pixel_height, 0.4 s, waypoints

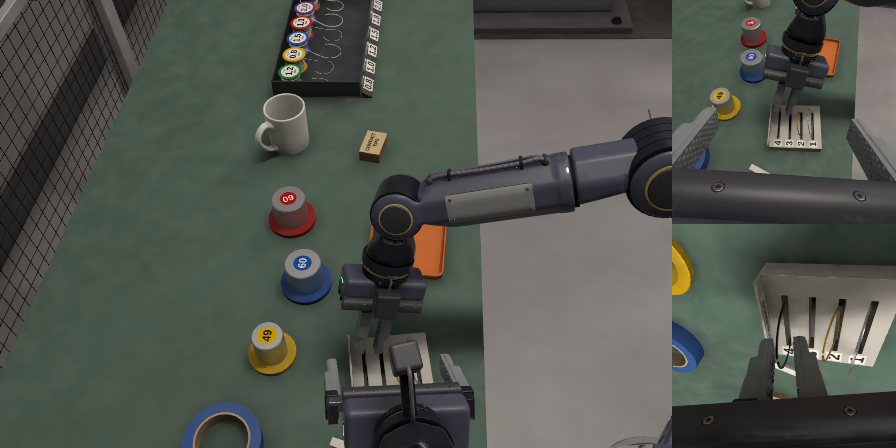R -21 862 473, -22 90 -38, 96 26 6, 15. L 4 651 325, -11 58 81, 99 10 6, 110. Camera 938, -6 78 63, 100 8 0

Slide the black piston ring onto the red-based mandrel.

R371342077500500499500 L389369287500500500500
